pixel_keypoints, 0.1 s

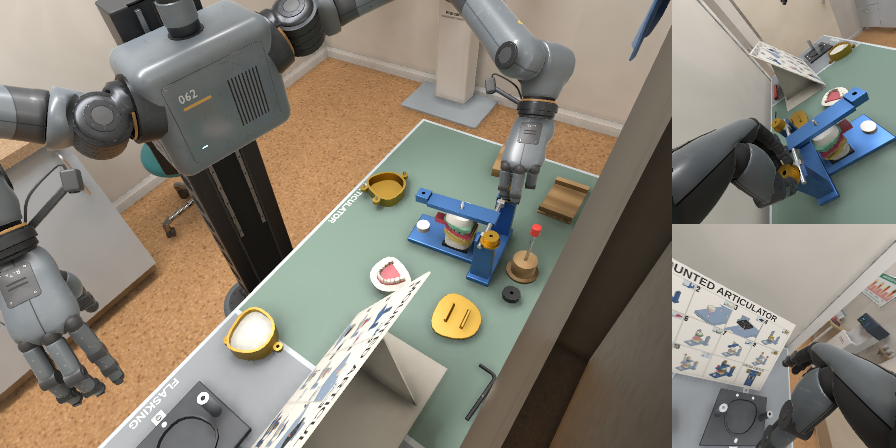R -293 142 541, 13 65 75, 48 62 -62, 96, tips 17 -13 122, 29 106 123, 6 107 125, -18 107 121. L 331 -66 834, 17 69 70, 42 -70 58, 16, tips 17 -29 123, 25 -61 125, 6 -62 125, -14 -43 56. Base. Camera 766, -14 -65 -75

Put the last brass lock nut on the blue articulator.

R199592500t500500500 L684368501677442494670451509t500483495i499510497m500511495r500501501 B500500500
